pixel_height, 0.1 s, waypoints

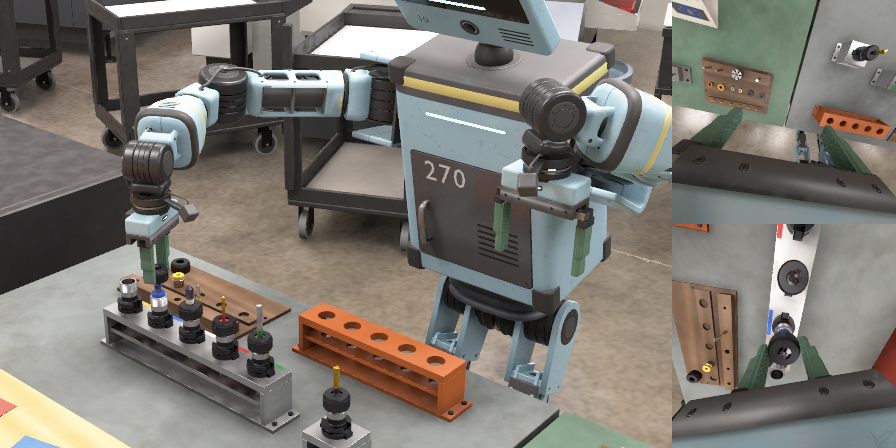R -317 832 1690, 0 100 1, -32 1 -95, 41. L 284 620 1319, 0 100 1, -76 -1 65, 110. Base. Camera 1021, 0 40 92, 100 0 0

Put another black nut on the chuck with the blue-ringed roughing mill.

R157288152500503499490 L538252402499500500500 B500500500
